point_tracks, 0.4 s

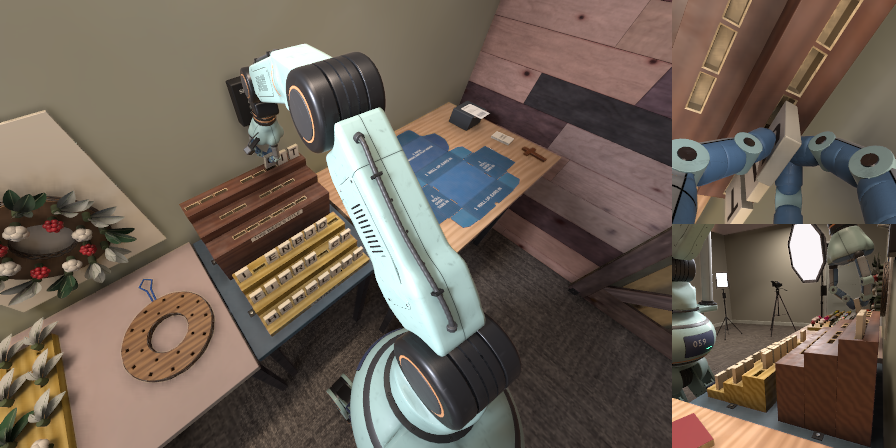R -210 -215 816, -16 42 89, -61 -75 25, 5, tips 0 -14 145, 6 7 143, -5 7 143. Base. Camera 790, 0 -59 -80
0: (264.9, 125.8, 0.709)
1: (270.2, 157.4, 0.813)
2: (265.8, 151.9, 0.820)
3: (0.000, -0.014, 0.145)
4: (0.006, 0.007, 0.143)
5: (-0.005, 0.007, 0.143)
base: (0.000, 0.000, 0.000)

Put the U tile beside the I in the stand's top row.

0: (265.5, 126.9, 0.714)
1: (272.1, 160.0, 0.816)
2: (264.7, 150.8, 0.826)
3: (0.000, 0.013, 0.127)
4: (-0.019, -0.011, 0.119)
5: (0.020, -0.011, 0.119)
